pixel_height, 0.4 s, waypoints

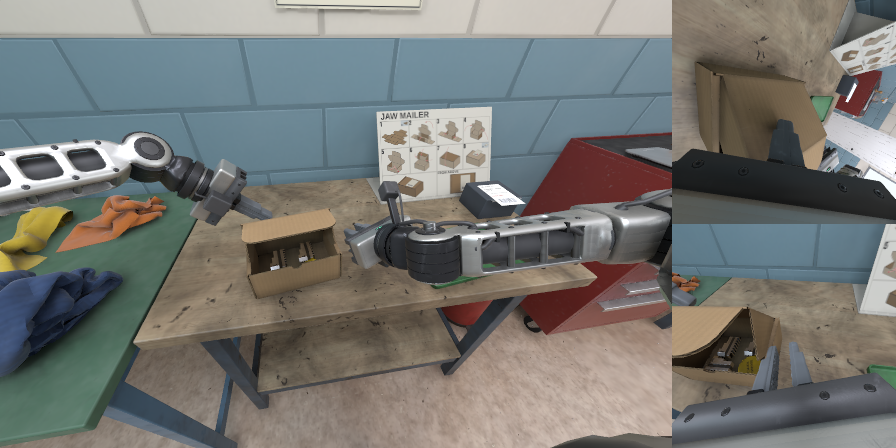R 39 314 358, -40 49 78, 85 -12 52, 16. L -149 285 375, 69 69 21, 66 -72 20, 0. Base. Head -13 39. Camera 445, 0 63 77, 100 0 0

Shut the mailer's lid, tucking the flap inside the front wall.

R360213158486475479500 L264215160500500500500 B500500500 E500500
